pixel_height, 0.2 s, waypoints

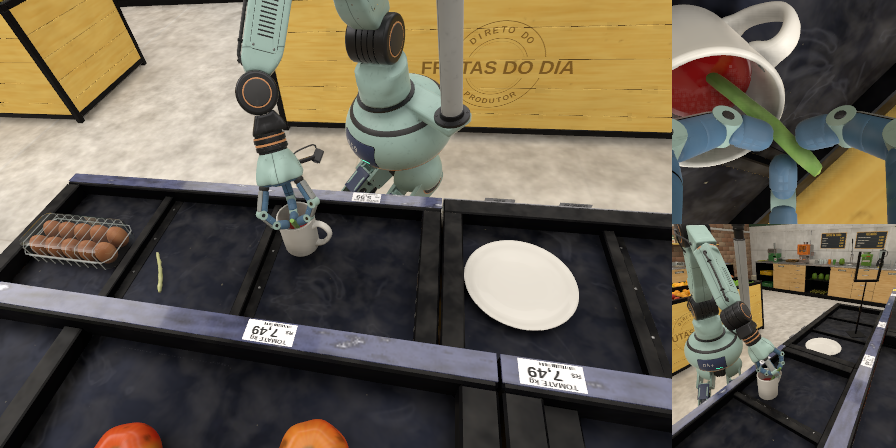R -137 548 493, 15 86 -48, 10 -50 -86, 18, tips 0 -16 132, 15 8 133, -15 8 132. Camera 657, -7 74 66, 99 10 0

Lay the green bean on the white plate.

R294224108500500500495t500498500i496498500m504498500
